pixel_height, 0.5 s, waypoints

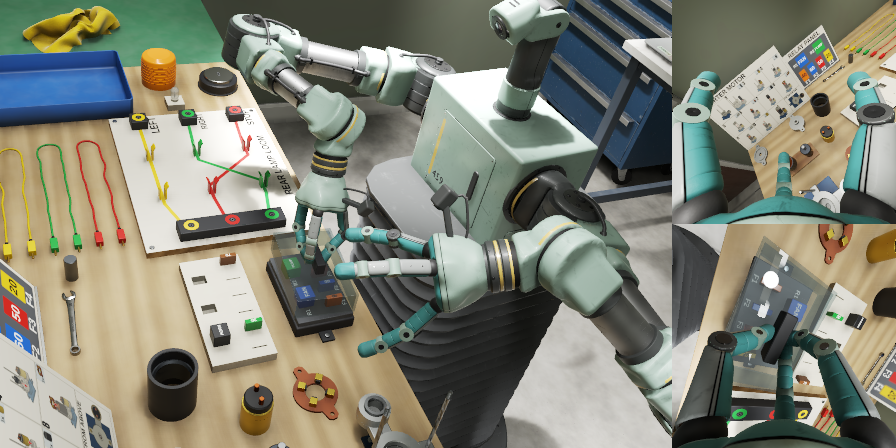R 97 866 918, -3 92 -39, -95 -15 -28, 7, tips 0 -20 146, 4 5 146, -5 5 146. L 121 603 597, -94 35 1, -1 -6 100, 142, tips 0 82 147, 71 -41 147, -71 -41 147. Base. Camera 971, 10 65 75, 99 -16 0

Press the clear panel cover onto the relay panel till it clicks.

R311254106500500500542t500537473i461473449m539475452 L356284367500500500500 B500500500
